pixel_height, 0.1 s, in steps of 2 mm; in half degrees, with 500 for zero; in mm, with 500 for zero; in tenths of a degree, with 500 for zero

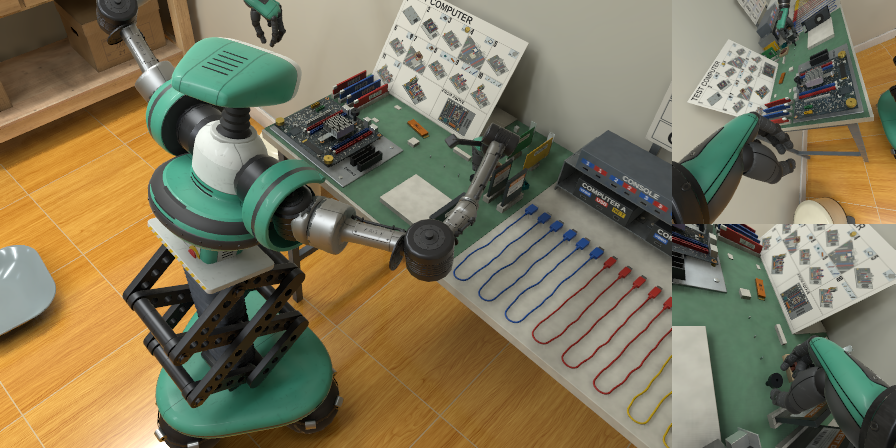R 345 1061 1139, 0 100 0, 8 0 100, 19, tips 15 23 124, 15 71 126, 6 44 74, -10 40 66, -22 39 59. L -199 939 1565, 1 100 1, -94 0 34, 13, tips 15 -33 125, 24 -61 126, 7 -61 126, -10 -41 66, -21 -39 59. Base. Camera 1964, -1 74 67, 100 1 0

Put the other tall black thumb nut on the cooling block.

R474175446499500500500t500500500i500499500m500500500l500500500 L267039512500500500501t500500500i500500500m500501500r500500500l500500500 B500500500
